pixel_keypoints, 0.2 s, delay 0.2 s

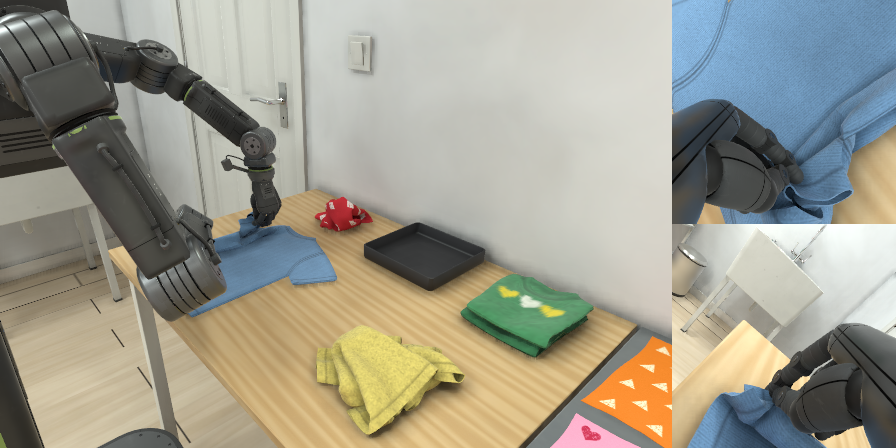R -397 72 1077, -26 72 65, -61 -64 47, 0, tips 14 49 99, 19 51 107, 2 41 104, -11 39 102, -23 40 92. L -204 -9 1208, -37 59 72, -55 -76 34, 0, tips 12 -49 97, 18 -43 104, 2 -47 105, -10 -41 102, -23 -42 92. Base. Camera 1311, -1 -91 -42

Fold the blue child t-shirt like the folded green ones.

R329500490329558495325548494t504523482i496472486m503492495r500501500l501501500 L441468491423502494426511495t506481485i498516492m502512494r500500500 B500500500
